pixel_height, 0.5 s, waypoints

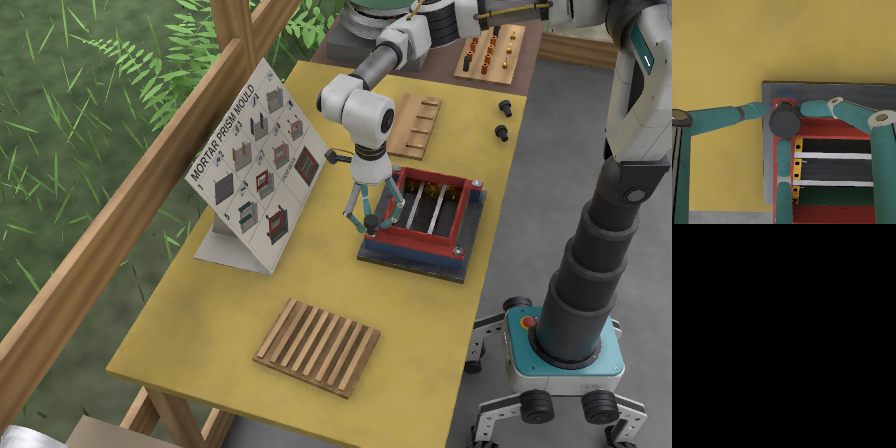R 28 1065 959, 0 100 0, 73 0 68, 40, tips 0 -27 199, 23 13 199, -23 13 199. Base. Camera 1166, -3 74 67, 100 4 0

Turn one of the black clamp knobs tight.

R370221102501347499499t500501500i500499500m500500500 B500500500
